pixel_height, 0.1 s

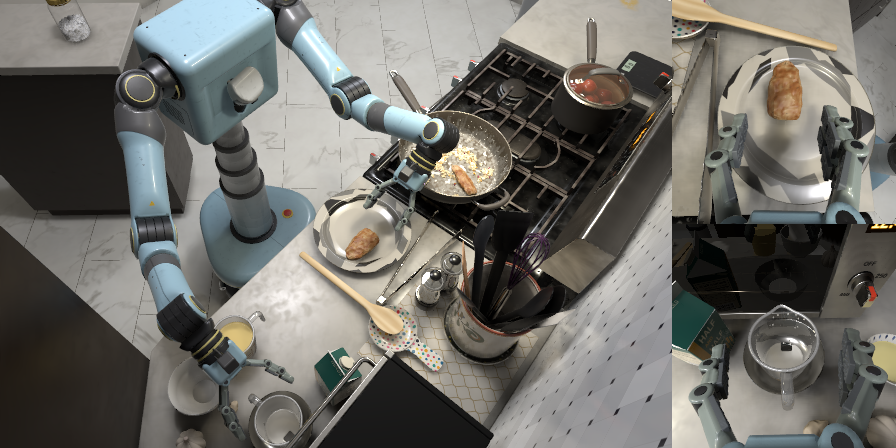R -125 925 184, 64 51 -57, -65 -2 -76, 104. L 113 962 630, -52 70 -48, -76 -12 64, 74. Camera 1036, 0 85 53, 100 0 0

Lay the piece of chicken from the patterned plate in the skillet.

R254393139500494500500 L382216073
